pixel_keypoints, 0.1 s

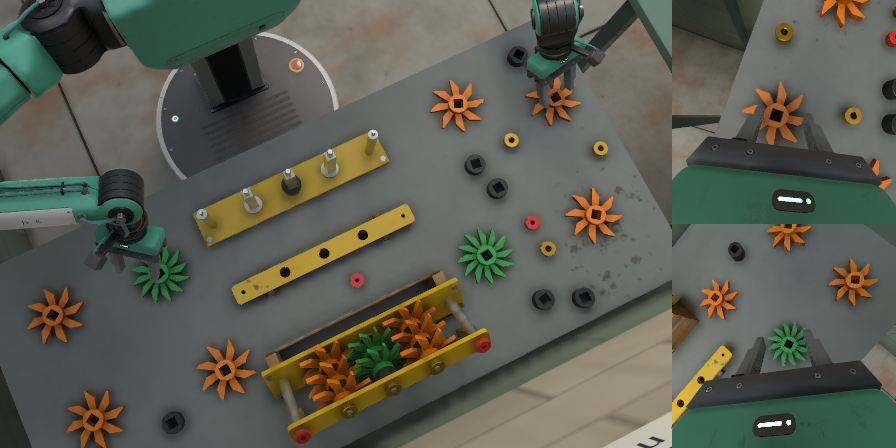R -370 86 1207, -11 63 77, -97 -22 4, 57. L 471 -281 1381, 28 55 79, -82 57 -10, 57. Base. Camera 1367, 1 -17 -99

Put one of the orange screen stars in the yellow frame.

R275530510298596509261575510 L717240500 B500500500
